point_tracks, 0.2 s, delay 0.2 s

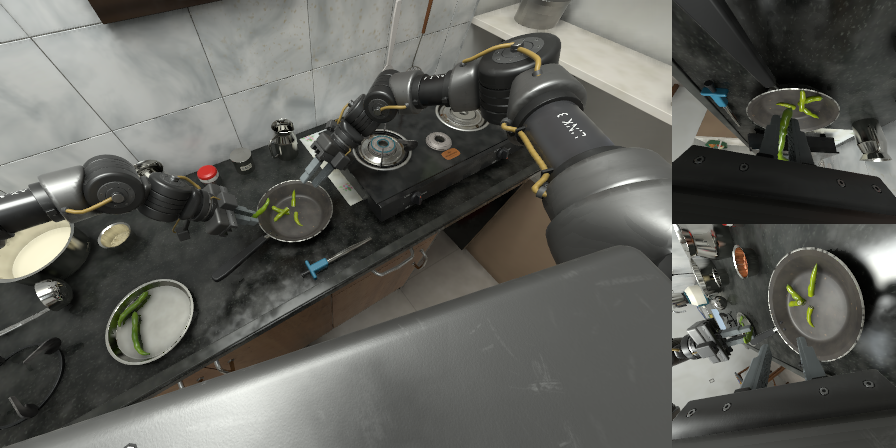R -67 -117 700, -64 67 37, 58 11 81, 36. L -216 -16 670, 52 16 84, -39 -83 40, 13. Base. Head -17 58. Camera 681, 0 -53 -85
0: (339.1, 144.1, 0.655)
1: (302.7, 176.6, 0.677)
2: (316.6, 181.7, 0.723)
10: (206.9, 206.6, 0.569)
11: (248.8, 211.6, 0.677)
12: (252.1, 222.1, 0.664)
base: (0.000, 0.000, 0.000)
head: (-0.297, 1.013)

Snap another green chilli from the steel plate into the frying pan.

10: (243.3, 194.9, 0.626)
11: (279.6, 198.8, 0.728)
12: (282.2, 208.2, 0.718)
